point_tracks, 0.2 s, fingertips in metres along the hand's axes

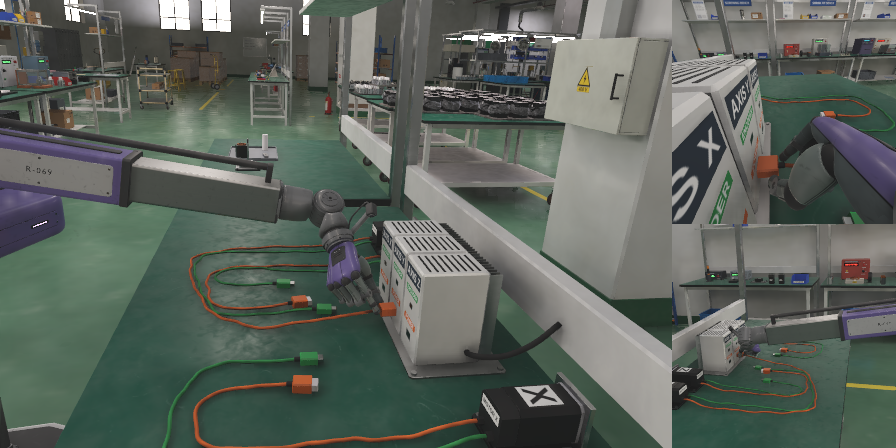R 78 154 954, 58 81 8, -26 27 -93, 8, tips 15 28 122, 15 67 123, 6 35 85, -9 31 76, -18 32 66. Base. Camera 499, 4 -95 -32
0: (339.5, 252.4, 0.944)
1: (376.6, 299.8, 0.967)
2: (374.0, 305.8, 0.941)
3 thumb: (0.015, 0.028, 0.122)
4 index: (0.015, 0.067, 0.123)
5 middle: (0.006, 0.035, 0.085)
6 ring: (-0.009, 0.031, 0.076)
7 little: (-0.018, 0.032, 0.066)
base: (0.000, 0.000, 0.000)

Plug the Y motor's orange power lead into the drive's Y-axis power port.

0: (339.5, 252.2, 0.944)
1: (376.6, 299.4, 0.968)
2: (373.8, 305.8, 0.940)
3 thumb: (0.015, 0.027, 0.122)
4 index: (0.015, 0.068, 0.124)
5 middle: (0.006, 0.037, 0.087)
6 ring: (-0.008, 0.031, 0.078)
7 little: (-0.018, 0.032, 0.070)
